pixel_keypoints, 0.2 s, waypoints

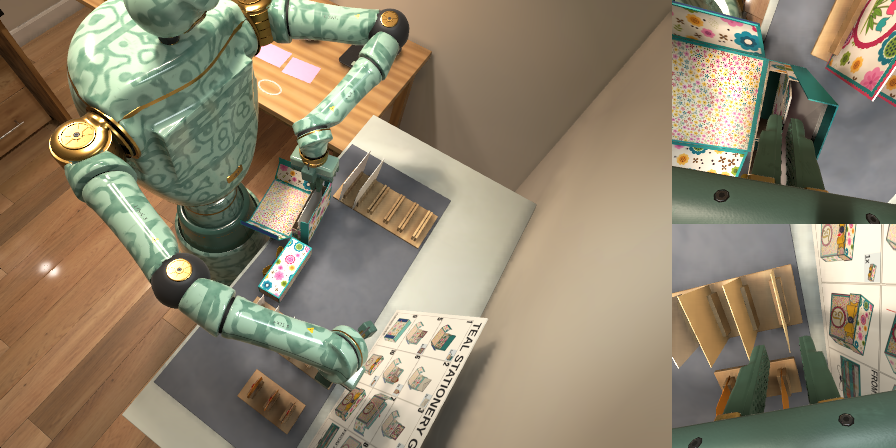R -12 306 873, -9 43 90, 83 53 -17, 28. L -52 -101 1095, 0 49 87, 92 35 -19, 6. Base. Camera 1875, 7 -46 -89

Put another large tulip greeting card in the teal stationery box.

R498703500 L481386473487434476476427477 B500500500
